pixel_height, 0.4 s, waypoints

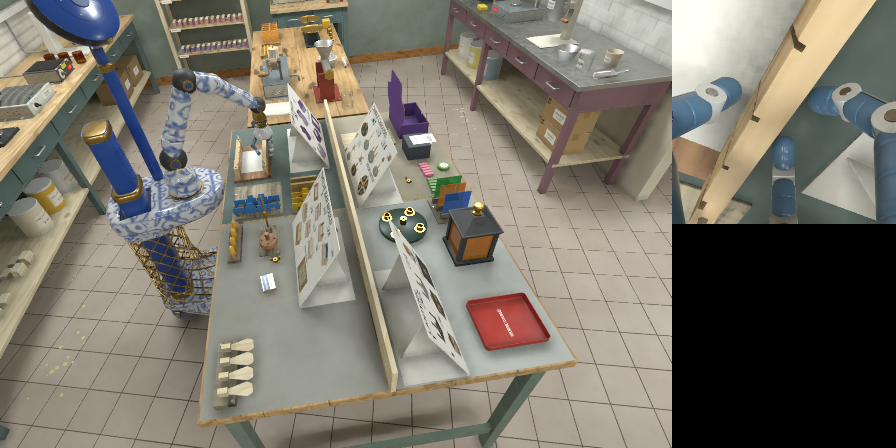R -401 1035 1600, -1 100 3, 99 1 15, 47, tips 0 -40 146, 24 14 146, -24 13 146. Base. Camera 1095, -4 70 72, 100 6 0

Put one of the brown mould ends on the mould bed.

R265148075500500500501t500505500i503502500m497501500
